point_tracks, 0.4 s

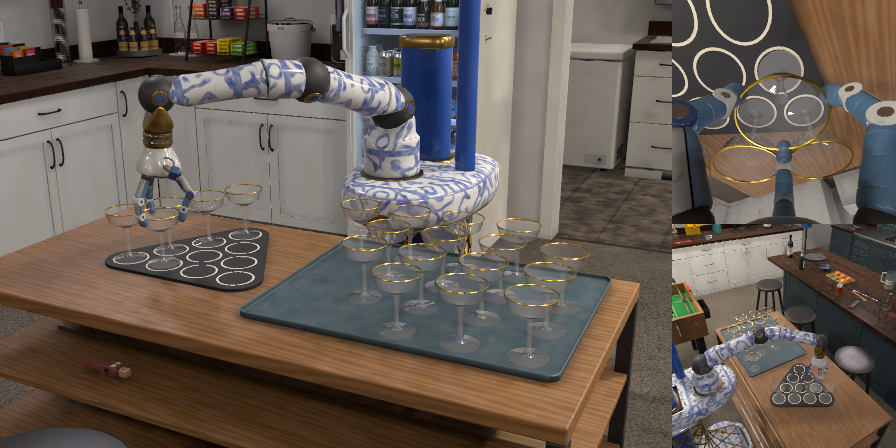R -370 -20 1741, -6 94 34, -100 -4 -4, 75, tips 0 -46 146, 39 23 146, -39 23 146. Base. Camera 633, -2 -95 -31
0: (157.1, 158.0, 1.700)
1: (181.0, 214.5, 1.743)
2: (135.1, 212.5, 1.739)
3: (0.000, -0.046, 0.146)
4: (0.039, 0.023, 0.146)
5: (-0.039, 0.023, 0.146)
base: (0.000, 0.000, 0.000)

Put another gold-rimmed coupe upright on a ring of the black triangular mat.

0: (157.1, 159.9, 1.702)
1: (177.5, 216.1, 1.744)
2: (138.4, 214.4, 1.741)
3: (0.000, -0.042, 0.146)
4: (0.034, 0.020, 0.146)
5: (-0.034, 0.020, 0.146)
